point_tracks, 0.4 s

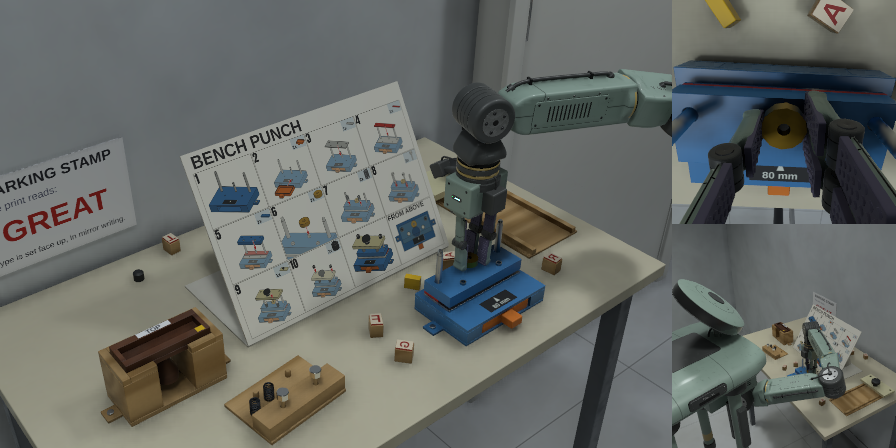R 210 48 1326, 1 84 55, 76 -36 54, 27. Base. Camera 1657, -1 -83 -55
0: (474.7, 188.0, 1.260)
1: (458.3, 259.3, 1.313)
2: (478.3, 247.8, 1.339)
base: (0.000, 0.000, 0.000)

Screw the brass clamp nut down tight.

0: (474.9, 187.7, 1.261)
1: (455.9, 251.3, 1.331)
2: (480.7, 254.9, 1.323)
